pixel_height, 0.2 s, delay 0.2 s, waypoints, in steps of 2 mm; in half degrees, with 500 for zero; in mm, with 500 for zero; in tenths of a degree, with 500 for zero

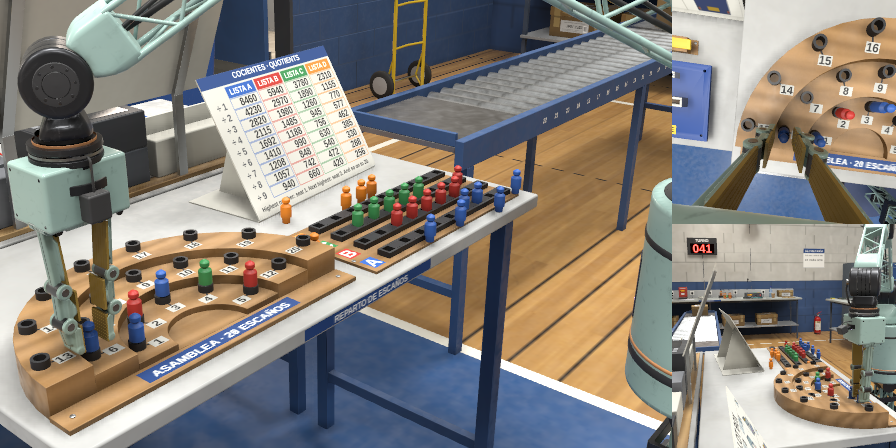R -330 568 994, 0 100 0, 64 0 76, 34. Base. Camera 1487, 0 39 92, 100 0 0

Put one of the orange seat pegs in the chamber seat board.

R084300479500500500500 B500499500
